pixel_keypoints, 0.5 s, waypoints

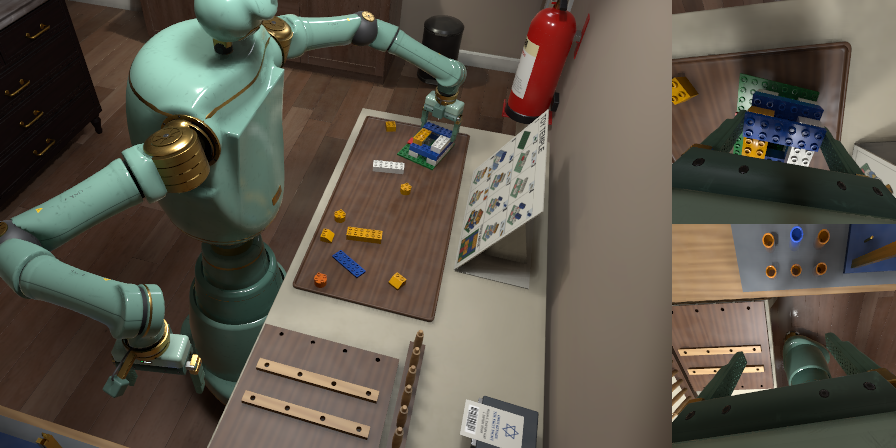R -295 272 934, -2 70 72, -99 -9 6, 110. L 327 -296 1726, -3 68 73, 82 43 -36, 95. Base. Camera 1091, 2 -70 -72

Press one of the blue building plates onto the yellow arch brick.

R315677500367739500295727500 L607318505615375506586356503 B500500500
